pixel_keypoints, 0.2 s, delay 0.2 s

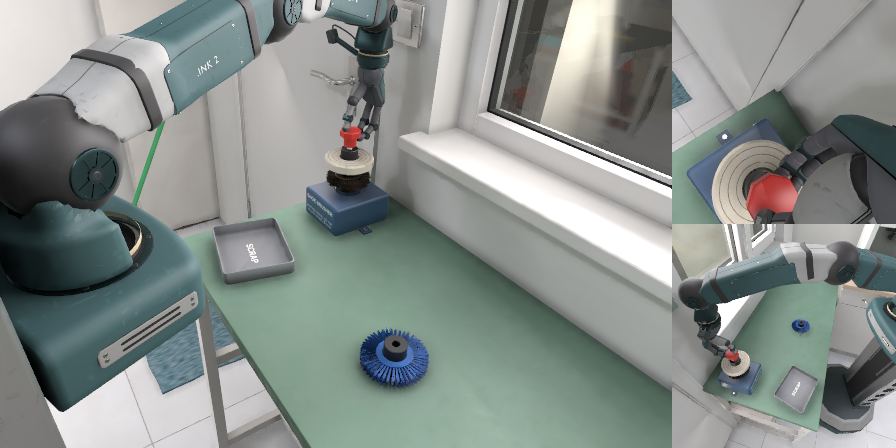R 34 -201 1061, -44 89 6, 53 21 82, 26, tips 17 29 123, 21 71 125, 4 70 126. Camera 625, 3 -84 -55

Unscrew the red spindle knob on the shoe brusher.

R507276511513356501510362495t499505499i500488497m500494498
